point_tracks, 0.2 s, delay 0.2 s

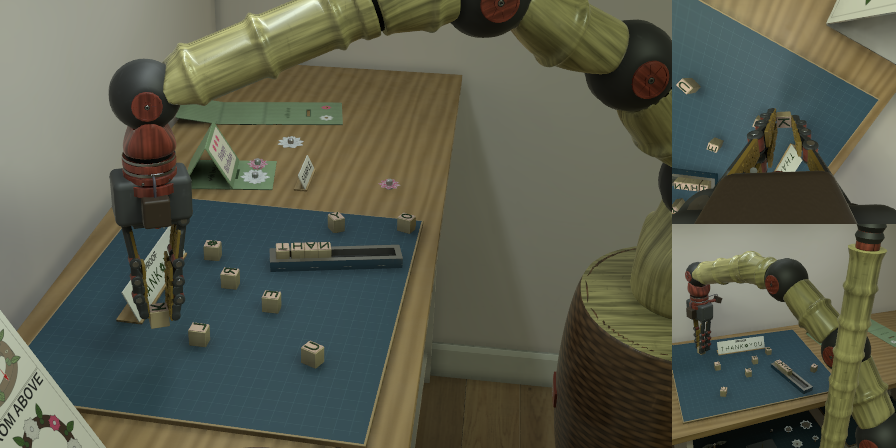R -226 97 1322, -3 88 47, -95 12 -28, 23. Base. Camera 811, 1 -88 -47
0: (151.7, 215.4, 1.266)
1: (173.8, 296.9, 1.328)
2: (139.8, 301.5, 1.316)
base: (0.000, 0.000, 0.000)

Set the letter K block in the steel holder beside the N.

0: (210.2, 169.2, 1.318)
1: (227.9, 253.3, 1.370)
2: (199.8, 250.0, 1.377)
